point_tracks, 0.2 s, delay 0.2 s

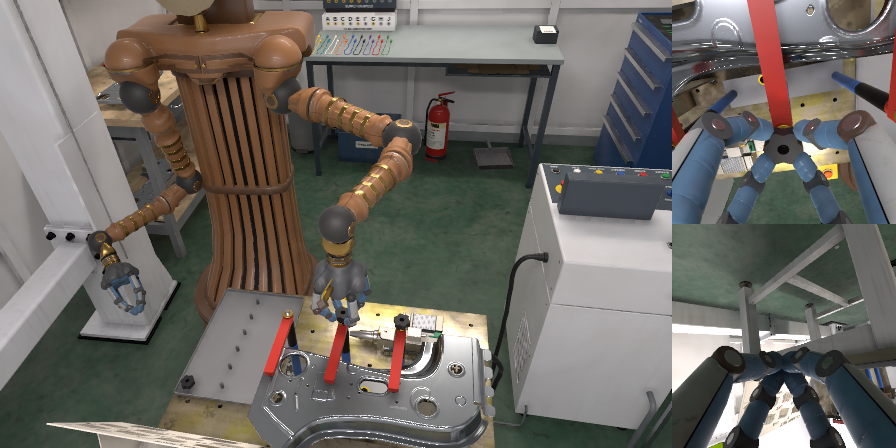R -699 298 1689, 54 83 -17, 70 -55 -45, 6, tips 0 -14 178, 11 -2 179, 1 11 179, -10 -1 179. L 17 221 1207, 5 78 62, -91 29 -29, 35, tips 0 27 178, 28 -1 178, -1 -27 178, -26 0 178. Base. Camera 1233, -5 -78 -62
0: (119.9, 278.9, 1.709)
1: (133.8, 309.6, 1.695)
2: (137.7, 306.1, 1.683)
3: (0.000, -0.014, 0.178)
4: (0.011, -0.002, 0.179)
5: (0.001, 0.011, 0.179)
6: (-0.010, -0.001, 0.179)
10: (339.6, 277.1, 1.132)
11: (331.9, 315.0, 1.199)
12: (351.7, 307.4, 1.215)
13: (0.000, 0.027, 0.178)
14: (0.028, -0.001, 0.178)
15: (-0.001, -0.027, 0.178)
16: (-0.026, 0.000, 0.178)
base: (0.000, 0.000, 0.000)

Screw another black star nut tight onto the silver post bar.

0: (119.9, 278.9, 1.709)
1: (134.2, 309.1, 1.693)
2: (137.2, 306.5, 1.684)
3: (0.000, -0.012, 0.177)
4: (0.006, -0.003, 0.177)
5: (0.001, 0.008, 0.177)
6: (-0.006, 0.000, 0.177)
10: (339.3, 276.8, 1.132)
11: (334.3, 309.3, 1.213)
12: (349.2, 312.6, 1.201)
13: (0.000, 0.017, 0.173)
14: (0.011, 0.000, 0.170)
15: (0.000, -0.011, 0.170)
16: (-0.011, -0.001, 0.170)
